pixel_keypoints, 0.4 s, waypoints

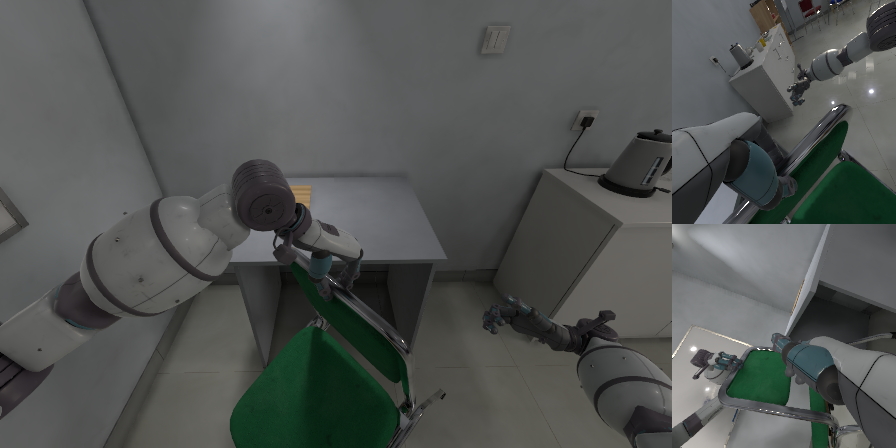R 423 274 667, -78 16 -60, -62 -37 70, 0, tips 83 117 98, 33 100 129, 7 105 137. L -5 129 561, -6 83 56, -90 20 -39, 9, tips 26 -45 153, 24 -76 155, 7 -72 154. Base. Head 0 35. Camera 1347, 0 -81 -58

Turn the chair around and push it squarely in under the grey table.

R695643497681675497673666497t500500500i500500500m500500500 L500513481492587492501585480t500465484i505529489m500511494 B500500500
